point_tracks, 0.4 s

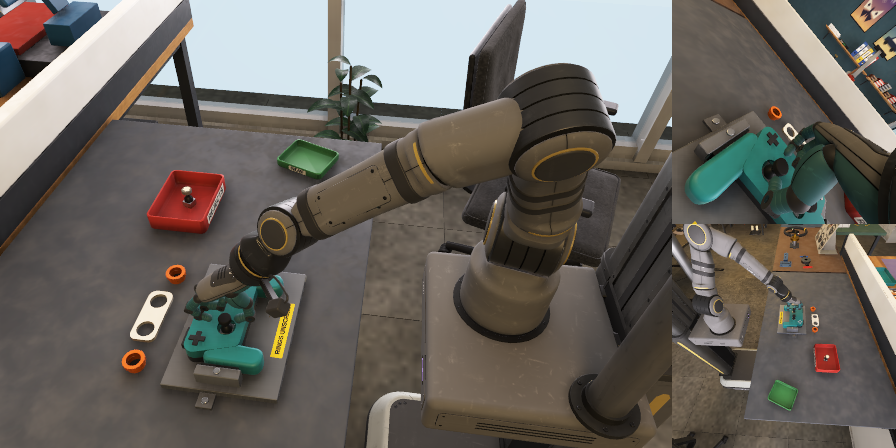R -165 142 748, -1 71 70, -100 -4 2, 20, tips 14 17 91, 14 61 92, 6 37 60. Base. Camera 1560, 1 -72 -70
0: (209.9, 266.3, 0.664)
1: (236.3, 320.3, 0.747)
2: (209.5, 319.2, 0.748)
3: (0.014, 0.017, 0.091)
4: (0.014, 0.061, 0.092)
5: (0.006, 0.037, 0.060)
base: (0.000, 0.000, 0.000)

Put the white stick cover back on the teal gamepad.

0: (208.0, 260.5, 0.656)
1: (234.8, 315.7, 0.740)
2: (207.8, 314.6, 0.740)
3: (0.014, 0.016, 0.091)
4: (0.014, 0.062, 0.092)
5: (0.006, 0.037, 0.062)
